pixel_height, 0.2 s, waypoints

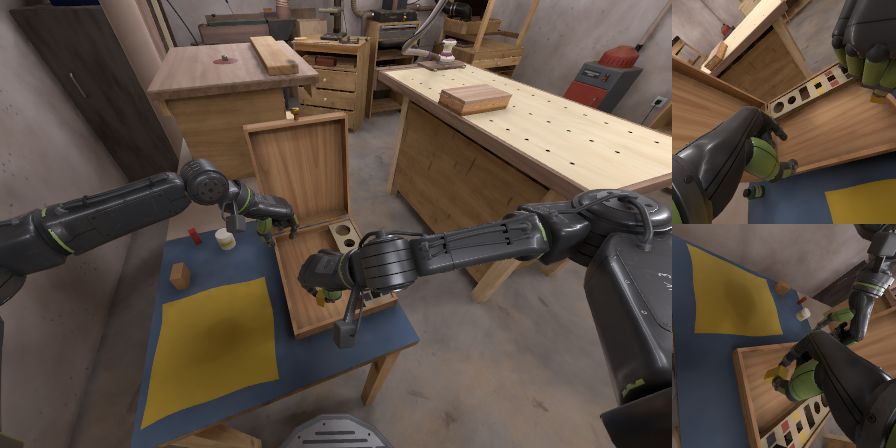R -30 463 255, 1 99 15, -91 -5 42, 5, tips 15 32 124, 16 60 125, 6 44 65, -9 41 57, -21 41 52. L -130 449 395, 0 100 0, -86 0 -52, 20, tips 15 -22 125, 16 -71 125, 6 -44 74, -10 -40 66, -21 -39 59. Base. Camera 579, 0 71 70, 100 0 0

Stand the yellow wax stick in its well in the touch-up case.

R348262123515560503495t502512497i502489496m500501498r500500500l500501499 L281238130500500500501t500500500i500500500m500500500r500498498l500500500 B499500500
